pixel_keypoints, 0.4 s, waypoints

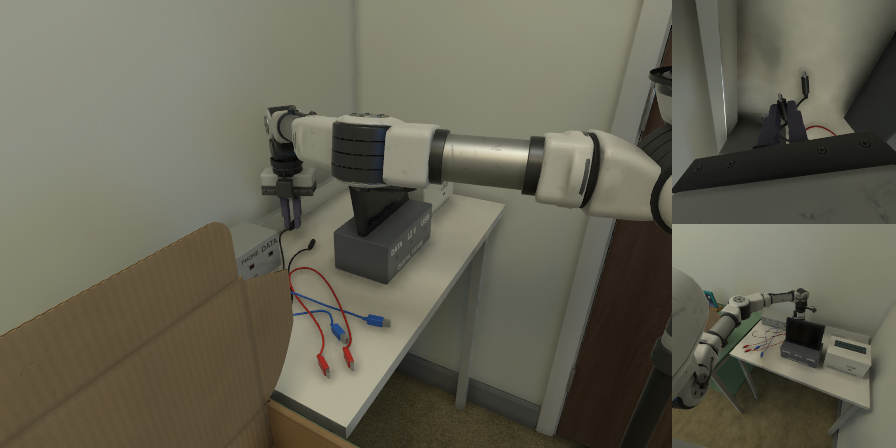R -97 -5 994, 4 89 45, 99 3 -14, 12. Base. Camera 520, -4 -88 -46

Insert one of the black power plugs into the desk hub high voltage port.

R441392396443477397453476405 B500500500
